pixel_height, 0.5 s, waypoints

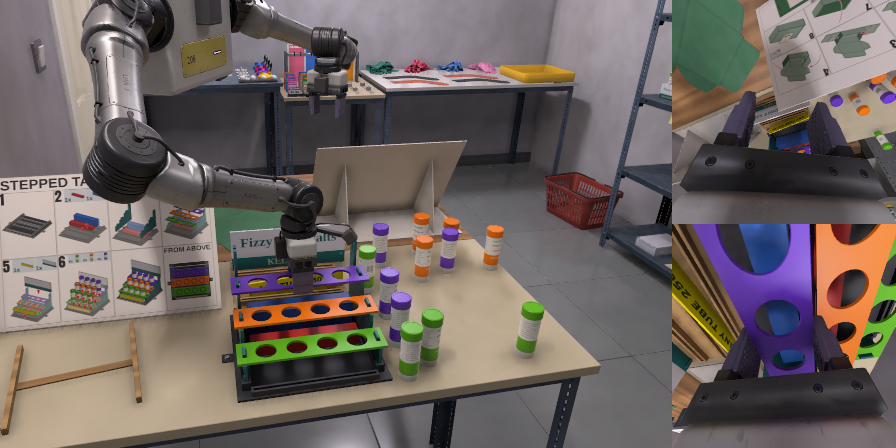R -63 574 962, 1 100 -3, 22 -3 -98, 58. L -17 346 1445, 0 100 0, 92 0 -40, 60. Base. Camera 695, 1 42 91, 100 -2 0

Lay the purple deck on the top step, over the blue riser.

R299278121500500500515 L326110349 B500500500
